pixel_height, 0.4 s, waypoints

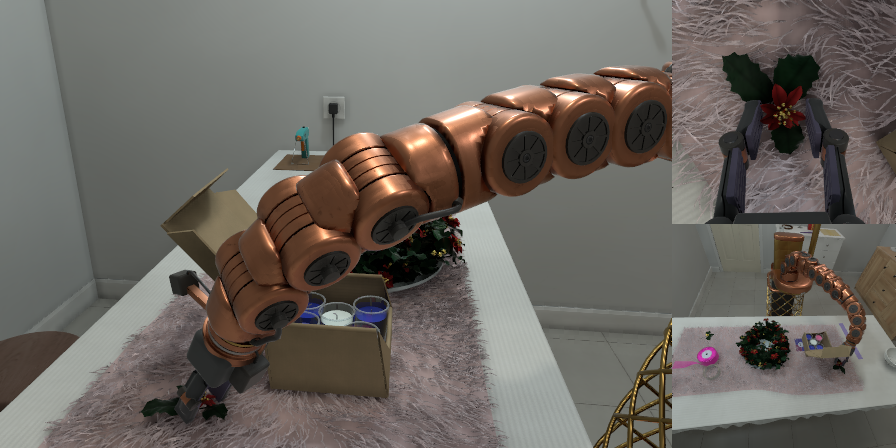R -161 423 528, -40 86 31, 62 0 79, 37. Camera 451, 0 35 94, 100 0 0

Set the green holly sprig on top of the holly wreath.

R269349129503505499495
